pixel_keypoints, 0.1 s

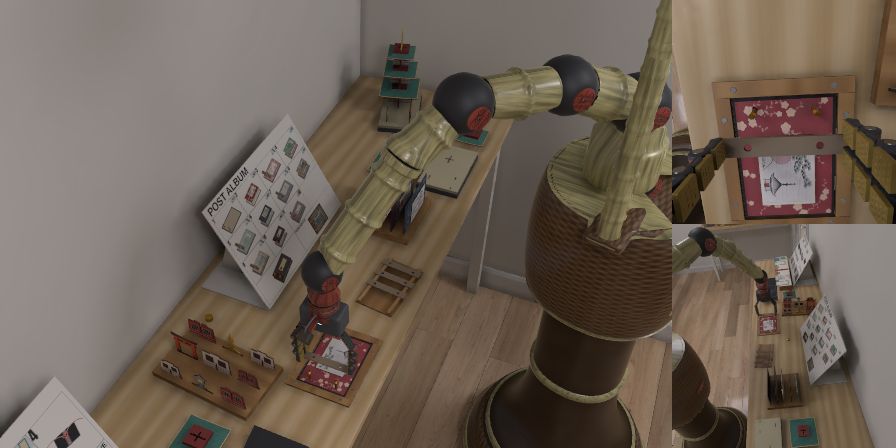R -20 294 1732, 2 73 68, -91 -27 32, 103. Base. Camera 1447, -1 -74 -67

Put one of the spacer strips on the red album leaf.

R486653498511720499465695497 B500500500
